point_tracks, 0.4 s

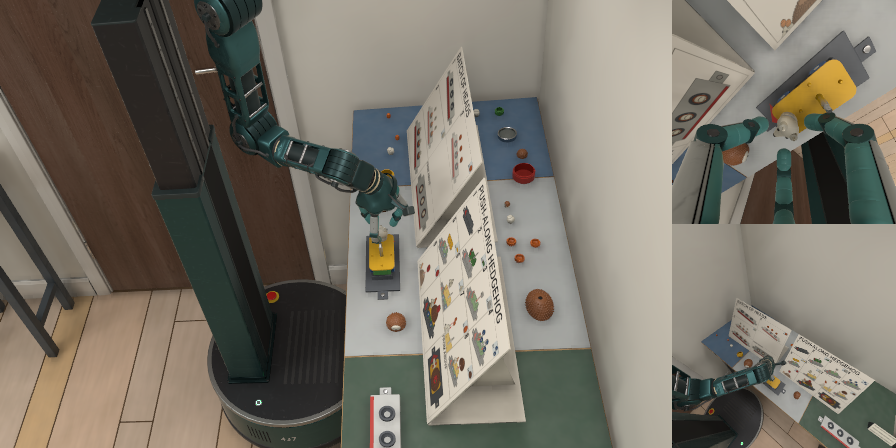R 104 3 1801, 11 62 78, -95 29 -10, 47, tips 0 -30 152, 31 18 153, -26 15 153. Base. Camera 1417, -12 -67 -73
0: (376.2, 190.8, 1.708)
1: (393.3, 220.1, 1.805)
2: (366.0, 228.6, 1.798)
3: (0.000, -0.030, 0.152)
4: (0.031, 0.018, 0.153)
5: (-0.026, 0.015, 0.153)
base: (0.000, 0.000, 0.000)

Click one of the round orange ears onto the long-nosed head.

0: (381.1, 177.6, 1.682)
1: (404.1, 207.7, 1.771)
2: (380.4, 221.1, 1.762)
3: (0.000, -0.029, 0.152)
4: (0.026, 0.015, 0.152)
